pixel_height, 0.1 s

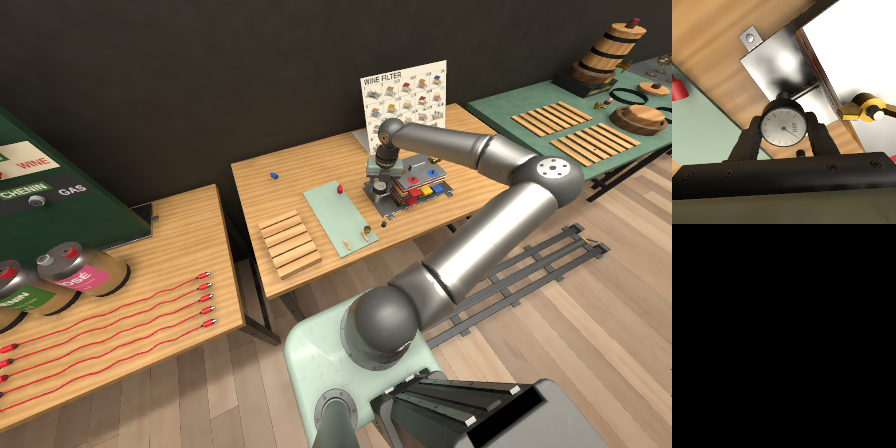R 157 602 556, 0 100 -3, 100 0 -7, 49. Base. Camera 677, 0 83 56, 100 0 0

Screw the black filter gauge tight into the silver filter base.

R378188075500554500492 B500500500
